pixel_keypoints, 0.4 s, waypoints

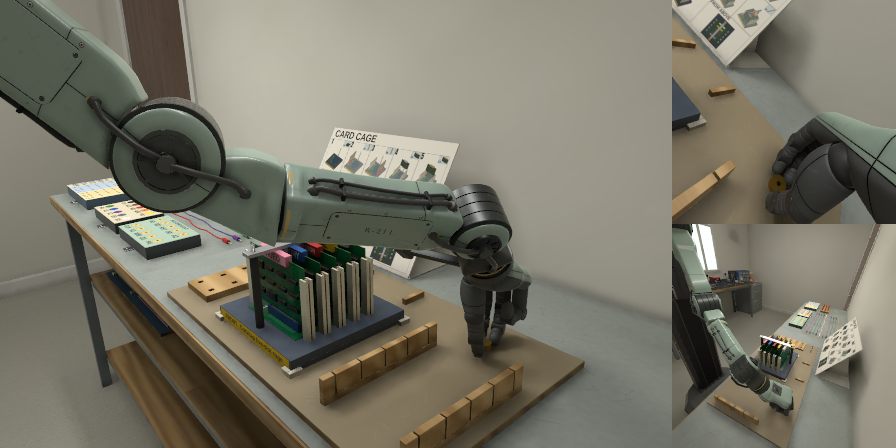R 228 172 769, 6 94 34, 57 -31 76, 21, tips 20 31 150, 31 72 150, 8 70 150, -13 49 79. Base. Camera 447, -4 -95 -32

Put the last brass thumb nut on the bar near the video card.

R649564504644674514649664495t500506499i500493500m500497499r500500499
